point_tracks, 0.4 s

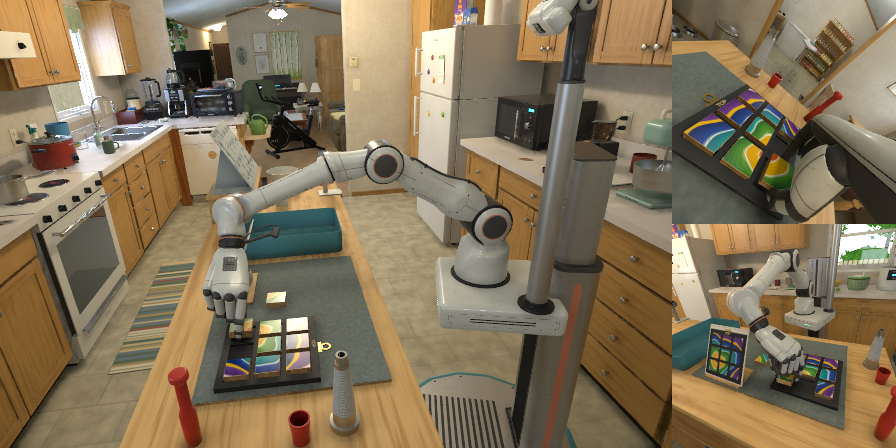R -245 256 1073, -3 93 37, 10 37 -92, 32, tips 21 30 176, 22 102 178, 9 64 89, -14 60 80, -31 59 73. Base. Camera 694, -5 -92 -38
0: (236.9, 281.7, 1.028)
1: (240.8, 316.7, 1.096)
2: (238.6, 328.7, 1.049)
3: (0.021, 0.030, 0.176)
4: (0.022, 0.102, 0.178)
5: (0.009, 0.064, 0.089)
6: (-0.014, 0.060, 0.080)
7: (-0.031, 0.059, 0.073)
base: (0.000, 0.000, 0.000)

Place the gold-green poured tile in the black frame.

0: (238.7, 281.9, 1.032)
1: (241.8, 318.3, 1.094)
2: (240.3, 326.8, 1.060)
3: (0.022, 0.042, 0.175)
4: (0.022, 0.091, 0.176)
5: (0.009, 0.065, 0.089)
6: (-0.014, 0.061, 0.080)
7: (-0.030, 0.059, 0.073)
